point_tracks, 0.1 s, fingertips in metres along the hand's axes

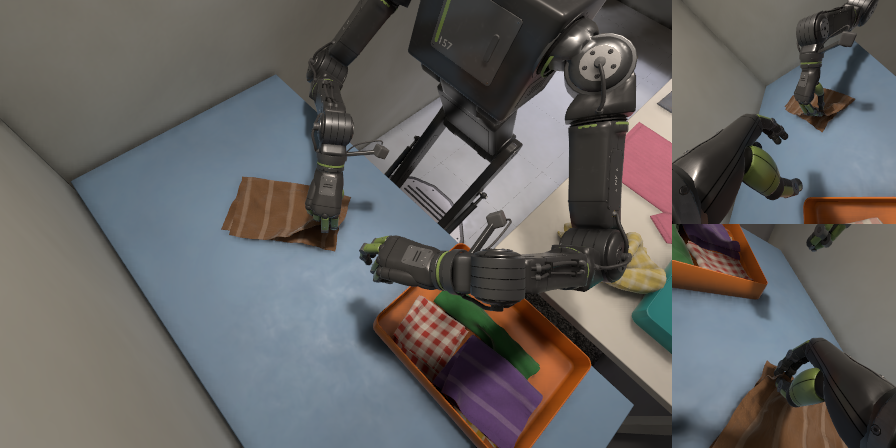R -13 -8 871, -6 49 87, -14 86 -49, 0, tips 16 45 122, 24 57 125, 6 57 124, -10 43 56, -22 42 51. L 98 80 675, -17 40 90, 85 52 -7, 63, tips 15 -8 124, 23 -86 125, 7 -86 125, -10 -40 66, -21 -39 60. Base. Camera 830, 5 -46 -88
0: (332.1, 191.2, 0.767)
1: (330.0, 216.1, 0.876)
2: (328.7, 223.3, 0.866)
3 thumb: (0.016, 0.045, 0.122)
4 index: (0.024, 0.057, 0.125)
5 middle: (0.006, 0.057, 0.124)
6 ring: (-0.010, 0.043, 0.056)
7 little: (-0.022, 0.042, 0.051)
10: (411.9, 244.5, 0.566)
11: (408.2, 278.8, 0.672)
12: (369.1, 255.0, 0.678)
13 thumb: (0.015, -0.008, 0.124)
14 index: (0.023, -0.086, 0.125)
15 middle: (0.007, -0.086, 0.125)
16 ring: (-0.010, -0.040, 0.066)
17 little: (-0.021, -0.039, 0.060)
base: (0.000, 0.000, 0.000)

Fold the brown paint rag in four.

0: (333.0, 196.8, 0.773)
1: (330.8, 220.9, 0.882)
2: (329.5, 228.1, 0.872)
3 thumb: (0.018, 0.058, 0.115)
4 index: (0.022, 0.049, 0.121)
5 middle: (0.006, 0.050, 0.120)
6 ring: (-0.010, 0.044, 0.056)
10: (411.8, 244.3, 0.566)
11: (408.1, 278.7, 0.672)
12: (369.0, 254.9, 0.678)
13 thumb: (0.015, -0.007, 0.124)
16 ring: (-0.010, -0.040, 0.067)
17 little: (-0.021, -0.039, 0.059)
